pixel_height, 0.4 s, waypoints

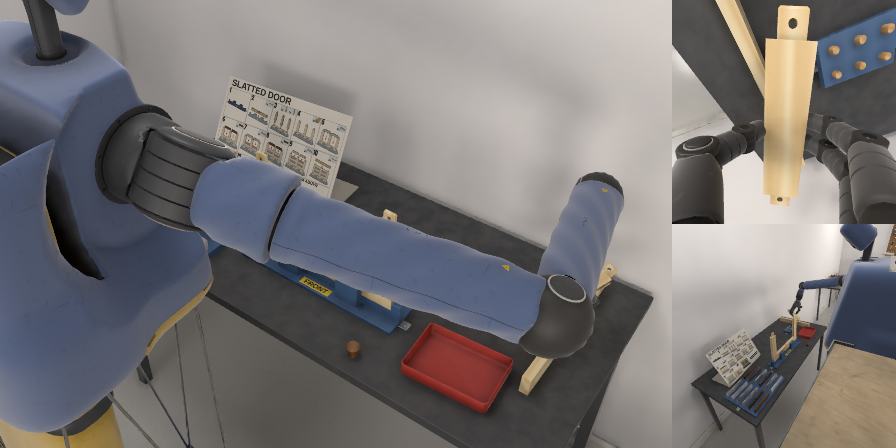R 527 1204 1206, 16 96 21, -49 -11 87, 42, tips 0 -32 176, 15 32 177, -15 32 177. Base. Camera 1331, 0 64 77, 100 0 0

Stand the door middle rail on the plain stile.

R568293124500500500485t500524492i500480494m500480494 B481506500
